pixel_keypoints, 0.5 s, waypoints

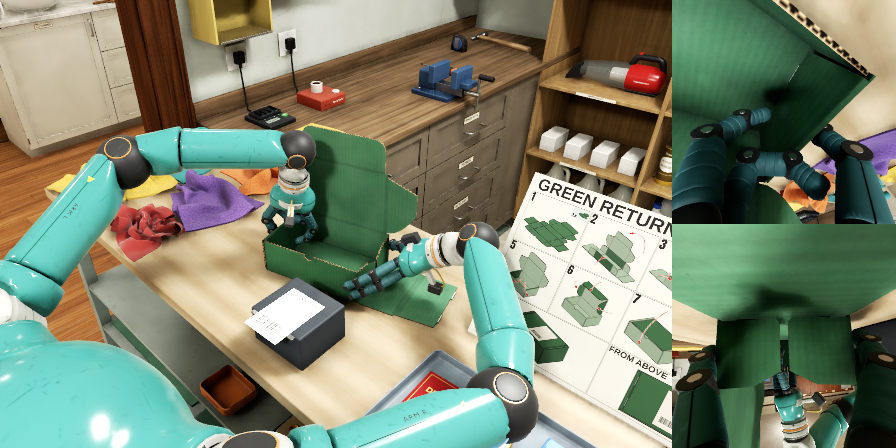R 69 84 1062, -73 22 65, -49 50 -72, 126, tips 0 -80 143, 12 79 144, -12 81 143. L -99 21 1148, -12 66 74, -99 -14 -3, 3, tips 0 20 141, 12 -22 144, -12 21 86. Base. Camera 1555, -2 -83 -55

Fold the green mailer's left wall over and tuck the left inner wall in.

R584545502549533502517594502t500504502i500497501m500497501 L460468511449524509456526509t500493499i500500500m500495515 B500500500
